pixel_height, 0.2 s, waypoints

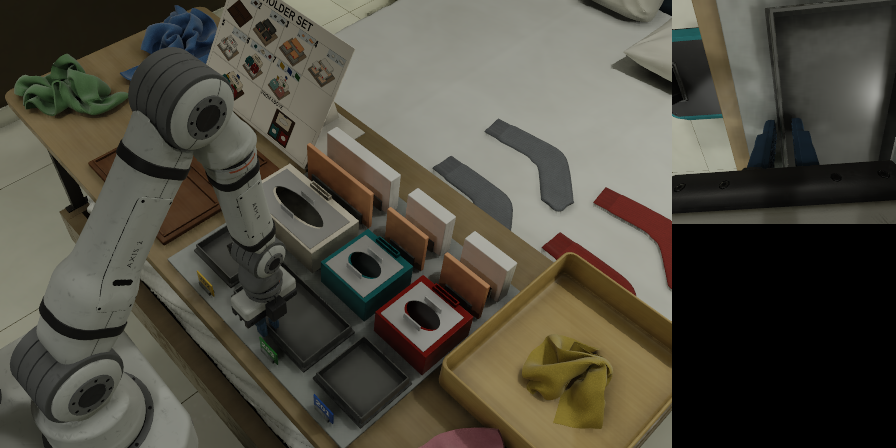R -124 1115 694, 0 100 -1, 75 0 67, 17. Camera 1145, 0 76 65, 100 0 0

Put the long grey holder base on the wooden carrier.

R267325029500500500483
